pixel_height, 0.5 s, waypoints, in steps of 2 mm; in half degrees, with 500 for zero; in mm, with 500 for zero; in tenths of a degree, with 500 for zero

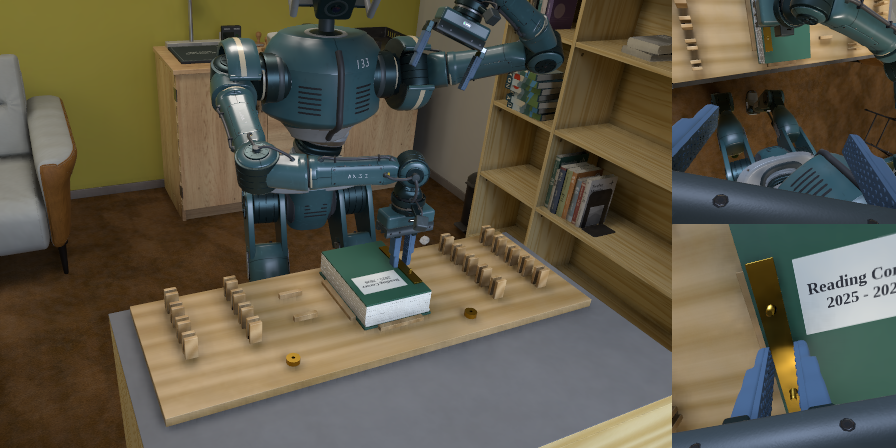R 180 696 1133, 0 100 0, -90 0 -43, 19. L 239 342 1311, -36 90 -24, -92 -38 -9, 110. Base. Camera 1609, 3 48 88, 100 -6 0

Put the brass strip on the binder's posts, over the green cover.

R399259456500500500515 L438072634 B500500500
